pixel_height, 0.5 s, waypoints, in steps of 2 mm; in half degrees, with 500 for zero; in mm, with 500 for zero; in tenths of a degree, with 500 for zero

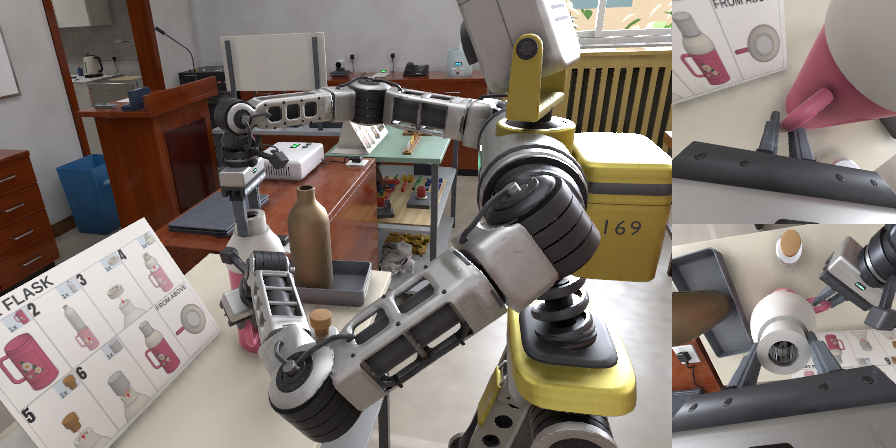R -192 387 915, 0 100 -1, -20 -1 -98, 59. L -205 550 819, -35 78 51, 82 0 57, 14. Base. Camera 1441, -2 40 92, 100 6 0

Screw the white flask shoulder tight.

R249222527500576500490 L245319446499500500487 B500500500
